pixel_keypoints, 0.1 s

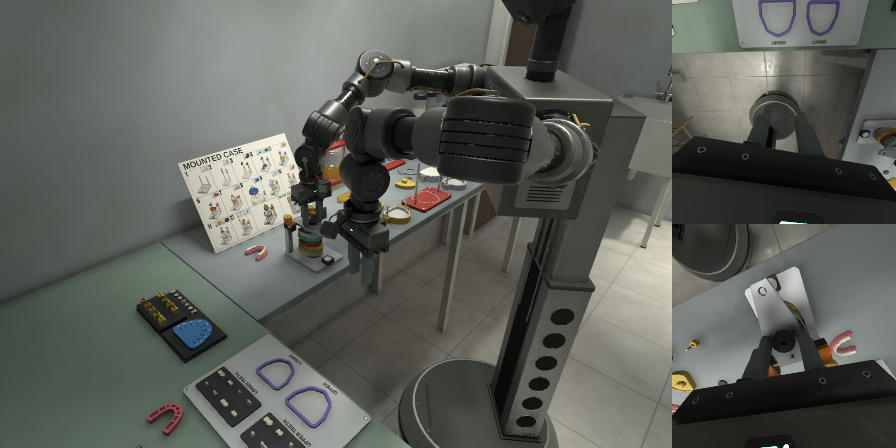R -71 -11 1272, 0 87 50, -80 29 -52, 36. L 48 96 846, 0 87 50, -52 -43 74, 32. Base. Camera 755, 0 -87 -50

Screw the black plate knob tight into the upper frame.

R474438500478491494474495506 L525492500 B500500500
